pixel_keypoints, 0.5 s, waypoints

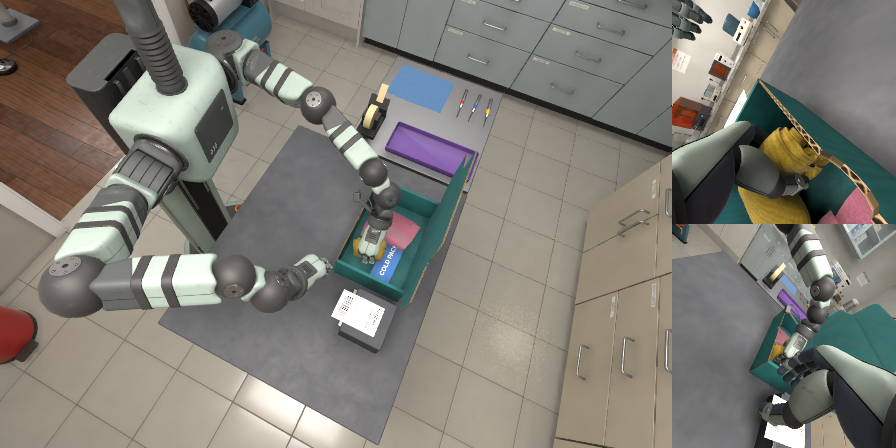R -64 120 765, -5 44 90, 67 -65 35, 40, tips 13 13 104, 17 66 105, 3 65 105, -10 66 102. L 88 86 969, 7 49 87, 43 -80 42, 17, tips 14 -16 106, 18 -47 107, 4 -46 106, -11 -44 103. Base. Camera 929, 5 -44 -89

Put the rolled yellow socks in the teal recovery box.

R470550500463590502479566498t500500500i500500500m500500500r500500500 L530515500535525510524562490t499521499i500466500m500464500r499461501 B500500500
